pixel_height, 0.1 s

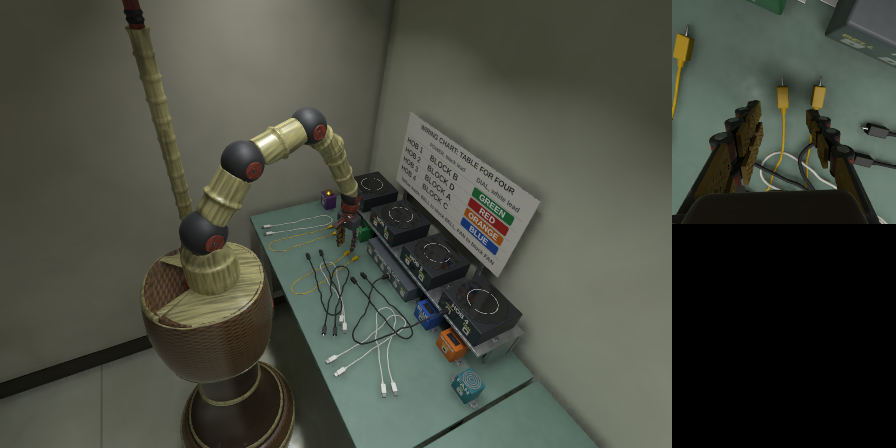R 121 1089 1126, 3 100 3, 77 0 -64, 50. Base. Camera 1164, 4 65 76, 100 -7 0

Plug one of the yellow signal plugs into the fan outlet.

R345245061500500500480 B500500500
